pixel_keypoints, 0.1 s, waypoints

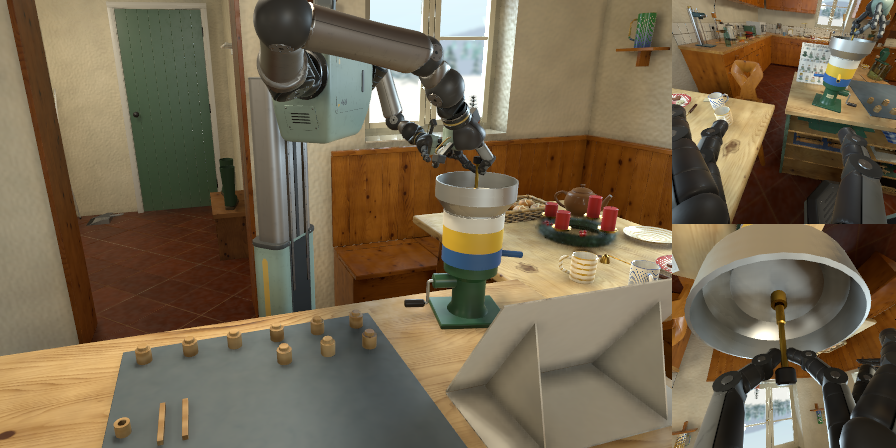R 324 -128 1105, 47 60 65, -65 -27 71, 2, tips 0 -11 144, 23 100 130, 0 9 146, -23 94 136. L 384 -236 1695, 39 52 -76, -92 13 -38, 126, tips 0 74 145, 23 -103 129, 0 -73 147, -23 -102 129. Base. Camera 607, -2 -95 -31

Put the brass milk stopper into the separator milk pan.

R624362502642420504636418500t500510495i500501499m500484492r500501499 L589379500t500500500i500501501m500500500r500500500 B500500500
